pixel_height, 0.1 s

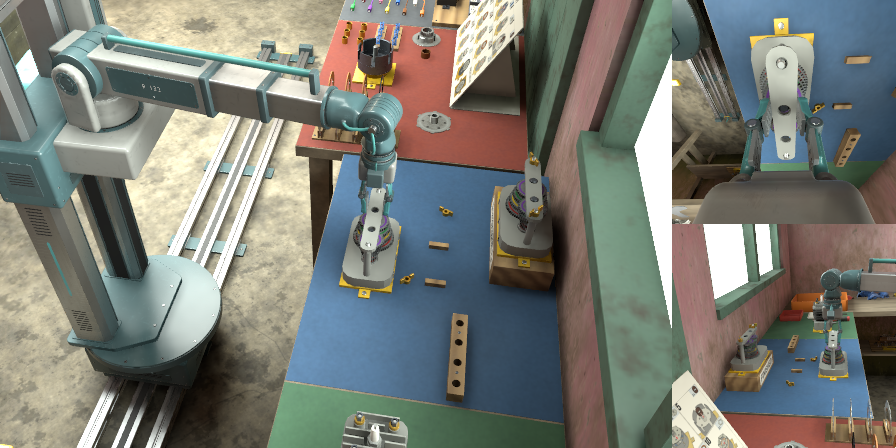R 82 1001 1033, 0 100 -1, 98 0 -17, 32. Camera 1134, 0 72 70, 100 0 0

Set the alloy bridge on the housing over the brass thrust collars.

R374208124500500500486
